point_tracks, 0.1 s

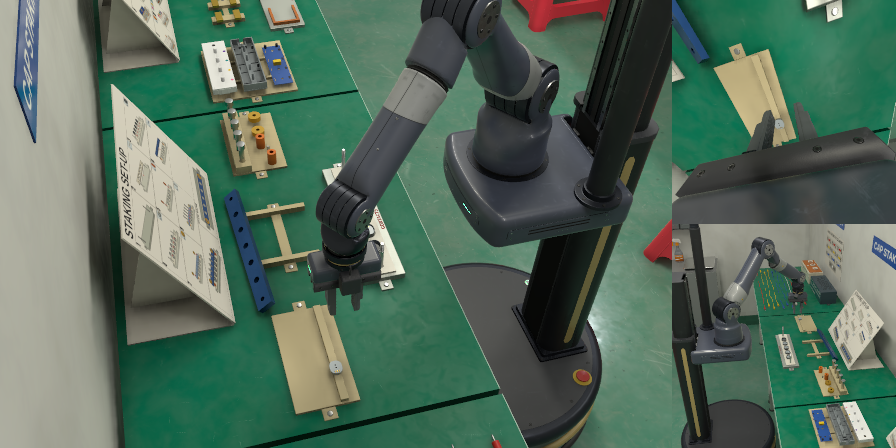R 13 135 1305, 0 70 71, 97 -18 18, 30. Base. Camera 1925, 0 -71 -71
0: (343.4, 255.3, 1.220)
1: (328.3, 306.3, 1.301)
2: (357.1, 300.3, 1.310)
base: (0.000, 0.000, 0.000)

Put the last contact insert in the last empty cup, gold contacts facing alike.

0: (338.1, 282.6, 1.200)
1: (323.0, 333.0, 1.280)
2: (352.3, 326.8, 1.290)
base: (0.000, 0.000, 0.001)
